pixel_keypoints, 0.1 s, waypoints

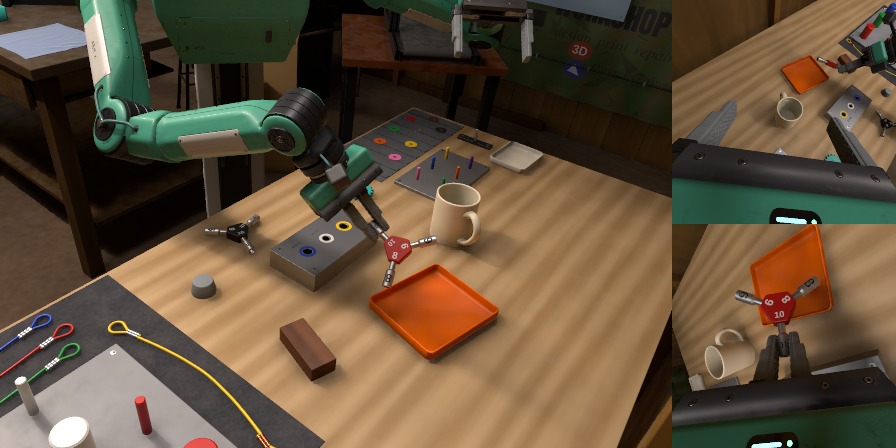R 61 6 831, 56 70 45, -73 67 -12, 13. L 275 -303 952, -6 96 -26, -100 -6 -2, 110. Camera 1429, 6 -81 -58

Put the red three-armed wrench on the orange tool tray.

R512426506556513499547525497 L653156500618238500691246500
